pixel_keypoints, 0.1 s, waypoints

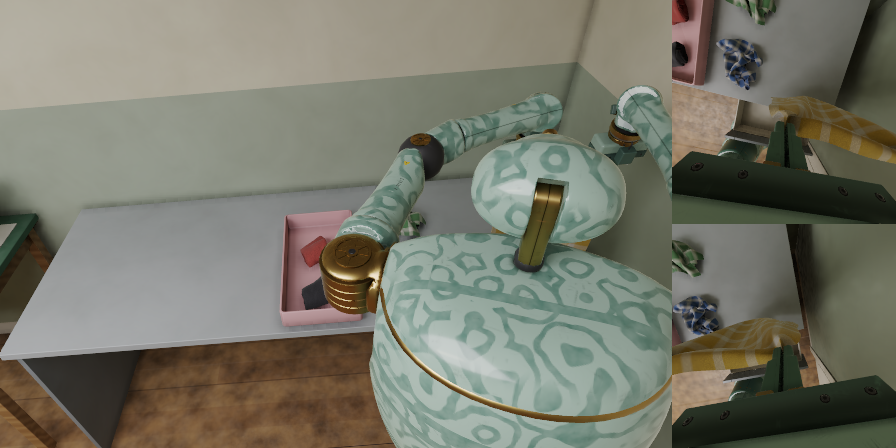R 652 -119 1148, 7 63 77, 99 -10 0, 2. L 444 -106 1152, 6 63 78, 99 -10 1, 2. Base. Camera 1179, -7 -75 -66

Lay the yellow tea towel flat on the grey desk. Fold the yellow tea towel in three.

R784369499761425499767425499 L692379500683434500674435500
